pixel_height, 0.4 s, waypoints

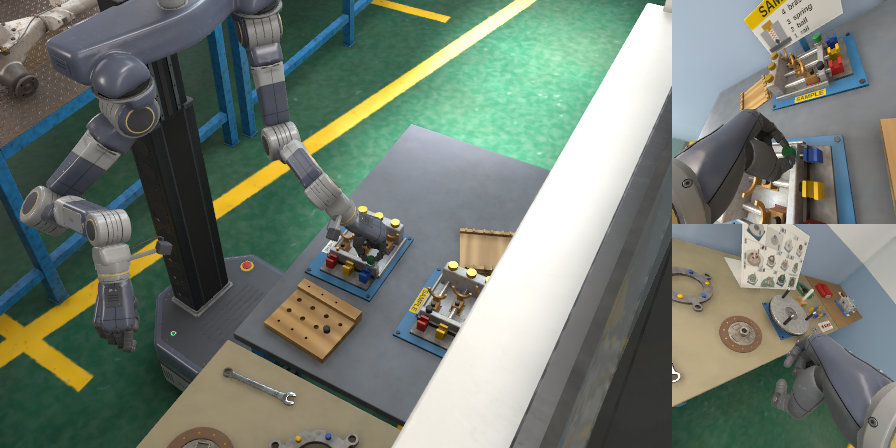R -425 1137 806, 0 100 0, 9 0 -100, 10, tips 18 29 106, 18 65 108, 6 43 74, -10 40 66, -21 39 59. L 66 1287 1154, 0 100 0, -100 0 5, 4, tips 16 -34 124, 15 -62 125, 7 -44 64, -9 -41 57, -21 -41 52. Base. Camera 1358, -1 71 70, 100 2 0

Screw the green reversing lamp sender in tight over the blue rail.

R133338221500500500501t500500500i500500500m500500500r500500500l501500500 L370256071500563500496t504468484i507534482m500499498r499497499l500499499 B500500500
